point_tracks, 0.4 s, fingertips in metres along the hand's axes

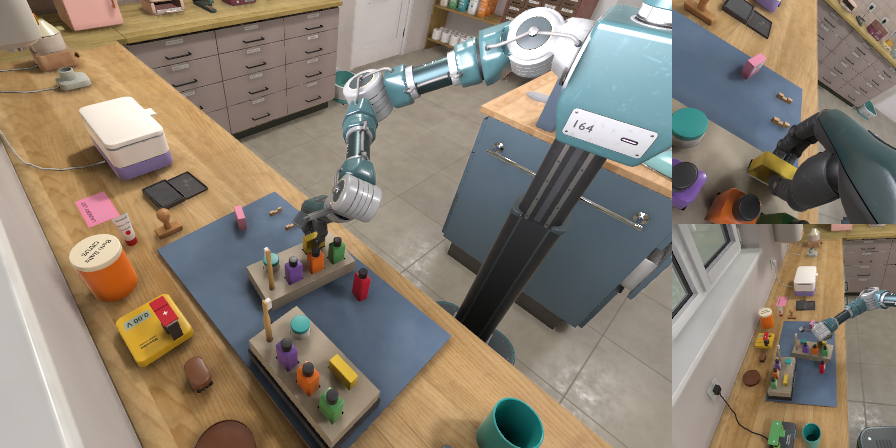R -50 28 838, -10 70 71, -53 -64 56, 14, tips 15 32 124, 23 61 126, 6 61 125, -10 43 56, -22 42 51. Camera 696, 6 -71 -70
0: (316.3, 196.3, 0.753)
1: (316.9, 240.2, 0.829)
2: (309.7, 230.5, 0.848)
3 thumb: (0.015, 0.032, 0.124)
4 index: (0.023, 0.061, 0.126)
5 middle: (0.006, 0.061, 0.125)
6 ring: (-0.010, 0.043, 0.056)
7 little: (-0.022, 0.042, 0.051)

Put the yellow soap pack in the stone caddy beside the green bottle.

0: (316.3, 200.0, 0.760)
1: (315.4, 241.2, 0.840)
2: (311.1, 235.4, 0.851)
3 thumb: (0.016, 0.046, 0.120)
4 index: (0.023, 0.053, 0.122)
5 middle: (0.006, 0.055, 0.122)
7 little: (-0.021, 0.041, 0.051)
